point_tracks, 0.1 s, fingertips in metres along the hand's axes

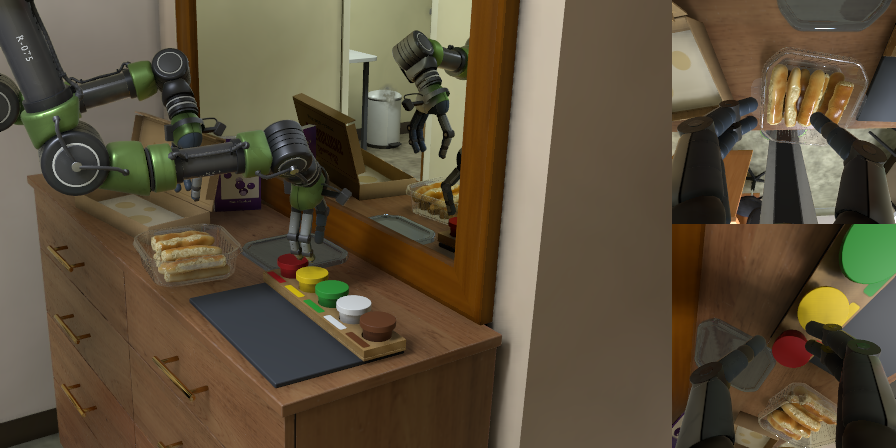R -44 37 1643, 5 88 48, -39 46 -80, 44, tips 0 -29 146, 12 32 148, -12 31 148. L -296 -72 1773, 0 95 31, 47 27 -84, 58, tips 0 38 146, 12 -37 147, -12 -37 147. Base. Camera 1588, 2 -94 -34
0: (307.2, 185.2, 1.586)
1: (318.4, 234.9, 1.669)
2: (304.2, 251.2, 1.618)
3 thumb: (0.000, -0.029, 0.146)
4 index: (0.012, 0.032, 0.148)
5 middle: (-0.012, 0.031, 0.148)
10: (184.9, 128.5, 1.736)
11: (194.6, 191.9, 1.740)
12: (181.6, 182.7, 1.806)
13 thumb: (0.000, 0.038, 0.146)
14 index: (0.012, -0.037, 0.147)
15 middle: (-0.012, -0.037, 0.147)
base: (0.000, 0.000, 0.000)

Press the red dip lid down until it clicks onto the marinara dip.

0: (295.8, 181.0, 1.618)
1: (307.1, 230.0, 1.701)
2: (293.5, 245.4, 1.652)
4 index: (0.012, 0.029, 0.147)
5 middle: (-0.012, 0.028, 0.147)
10: (183.9, 128.2, 1.736)
11: (193.7, 191.7, 1.740)
12: (180.7, 182.4, 1.806)
13 thumb: (0.000, 0.039, 0.146)
15 middle: (-0.012, -0.038, 0.147)
